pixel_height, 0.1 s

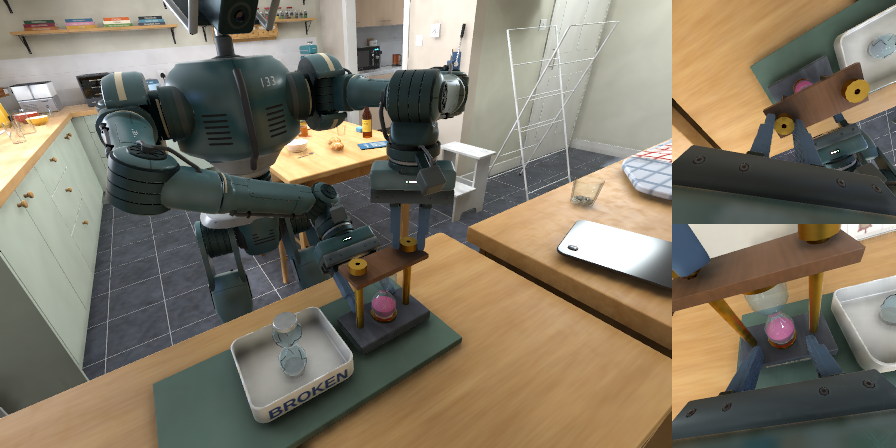R 36 391 431, 41 55 -73, -87 0 -49, 61. L 93 277 428, 0 100 0, -98 0 19, 26. Base. Camera 437, -3 49 87, 100 7 0

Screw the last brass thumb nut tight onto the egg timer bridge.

R371299039502500501500 L408240158500500500510
